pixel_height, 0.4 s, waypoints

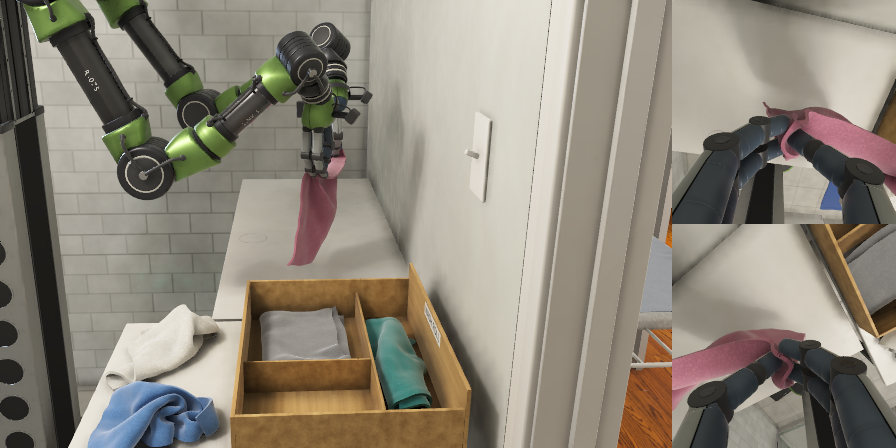R -27 339 1324, 2 100 3, -40 4 -91, 0, tips 0 -10 145, 12 4 147, -12 5 147. L 1 339 1502, 1 100 -3, 16 -3 -99, 0, tips 0 11 144, 12 -2 146, -12 -3 146. Base. Camera 602, 0 32 95, 100 -1 0

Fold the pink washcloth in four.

R294174249500497500500t500532480i500475485m500474485 L307154249499500501500t500471482i500525485m500524486 B500500500
